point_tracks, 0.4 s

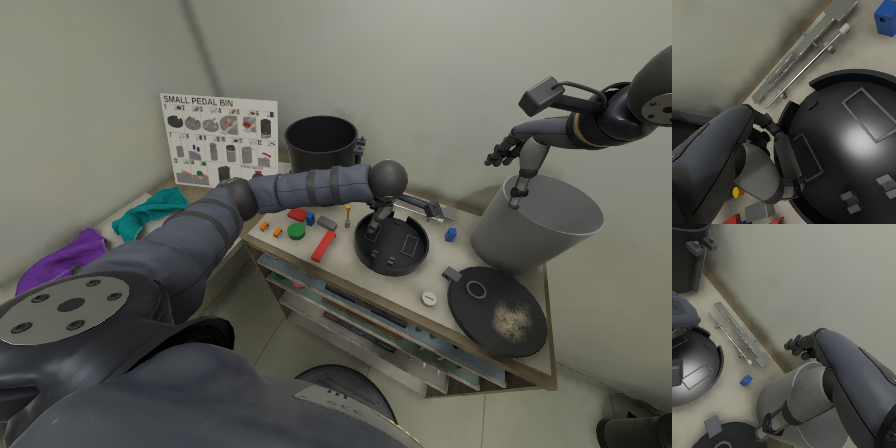R 303 -81 407, 0 63 78, 12 -77 63, 96, tips 15 -12 123, 21 106 124, 4 106 125, -13 107 122, -28 104 102. L 111 -8 621, -21 66 73, -43 60 -67, 36, tips 15 -12 124, 15 -81 126, 6 -45 62, -10 -43 56, -22 -41 51. Base. Camera 546, 0 -63 -78
0: (551.8, 111.1, 0.314)
1: (514.2, 201.0, 0.370)
2: (492.0, 159.5, 0.443)
3: (0.015, -0.012, 0.123)
4: (0.021, 0.106, 0.124)
5: (0.004, 0.106, 0.125)
6: (-0.013, 0.107, 0.122)
7: (-0.028, 0.104, 0.102)
10: (392.2, 186.5, 0.534)
11: (371.8, 226.2, 0.602)
12: (378.1, 214.1, 0.640)
13: (0.015, -0.012, 0.124)
14: (0.015, -0.081, 0.126)
15: (0.006, -0.045, 0.062)
16: (-0.010, -0.043, 0.056)
17: (-0.022, -0.041, 0.051)
base: (0.000, 0.000, 0.000)

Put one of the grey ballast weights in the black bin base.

0: (552.1, 110.8, 0.312)
1: (514.3, 201.1, 0.369)
2: (492.1, 159.4, 0.442)
10: (392.1, 191.0, 0.546)
11: (373.1, 227.6, 0.620)
12: (377.6, 218.8, 0.647)
13: (0.018, -0.037, 0.120)
14: (0.017, -0.058, 0.122)
15: (0.006, -0.045, 0.063)
17: (-0.022, -0.042, 0.051)
